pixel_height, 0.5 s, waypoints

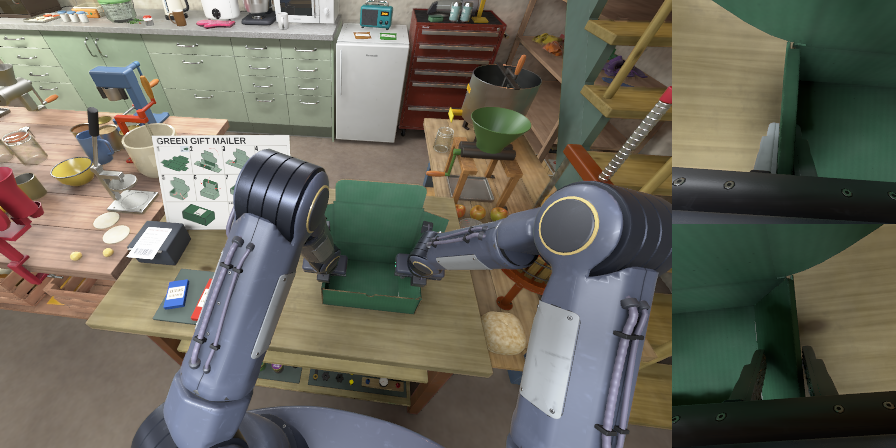R 206 684 456, 6 93 37, 99 -1 -14, 37. L -22 719 492, 5 91 40, 99 0 -13, 9. Base. Head 11 47. Camera 741, 0 73 69, 100 0 0

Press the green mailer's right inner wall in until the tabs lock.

R413280032505500500480 L327271016502501500499 B500500500
